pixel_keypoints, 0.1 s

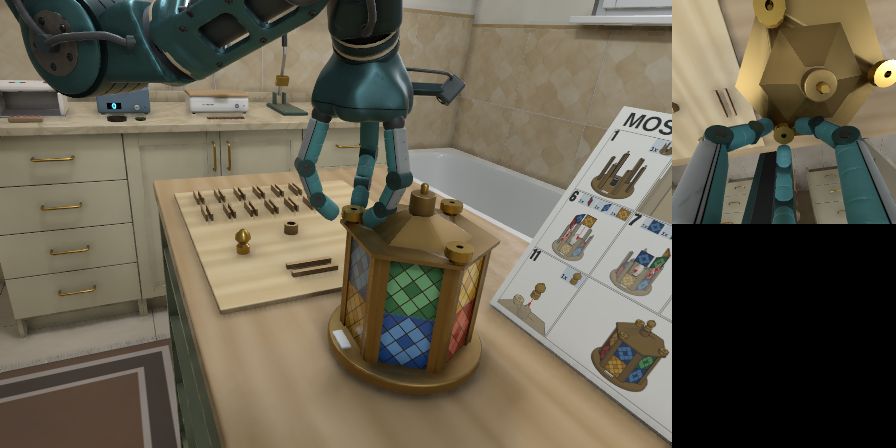R 19 -20 467, -6 92 39, -27 36 -89, 31, tips 0 -24 152, 21 12 153, -21 12 152. Base. Camera 324, 7 -92 -39

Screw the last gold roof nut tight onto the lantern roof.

R527293499522460495512482504t500502500i499499500m501499500 B500500500
